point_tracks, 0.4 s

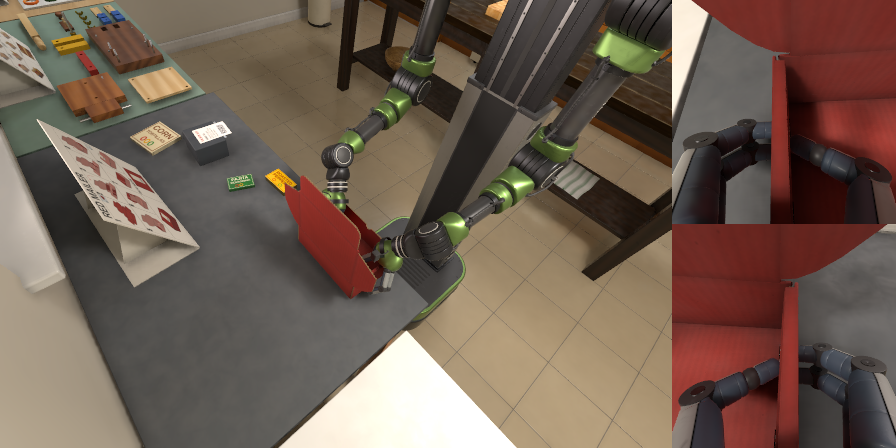R -76 20 1030, -58 75 33, -70 -66 27, 6, tips 0 -11 128, 12 13 132, -12 10 130. L 76 172 932, -55 78 31, -56 -62 55, 6, tips 0 13 128, 12 -12 131, -12 -9 130. Base. Camera 864, 8 -59 -80
0: (332.8, 199.0, 0.990)
1: (313.1, 232.2, 1.026)
2: (307.4, 226.6, 1.033)
3: (0.000, -0.011, 0.128)
4: (0.012, 0.013, 0.132)
5: (-0.012, 0.010, 0.130)
10: (388.6, 252.6, 0.895)
11: (359.8, 281.8, 0.939)
12: (365.6, 288.7, 0.925)
13: (0.000, 0.013, 0.128)
14: (0.012, -0.012, 0.131)
15: (-0.012, -0.009, 0.130)
base: (0.000, 0.000, 0.000)

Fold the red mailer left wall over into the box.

0: (330.1, 201.4, 0.991)
1: (309.9, 234.0, 1.026)
2: (305.4, 229.7, 1.032)
3: (0.000, -0.006, 0.125)
4: (0.012, 0.010, 0.131)
5: (-0.012, 0.008, 0.129)
10: (385.9, 255.2, 0.894)
11: (357.8, 285.2, 0.936)
12: (362.2, 290.5, 0.925)
13: (0.000, 0.010, 0.127)
14: (0.012, -0.010, 0.130)
15: (-0.012, -0.007, 0.129)
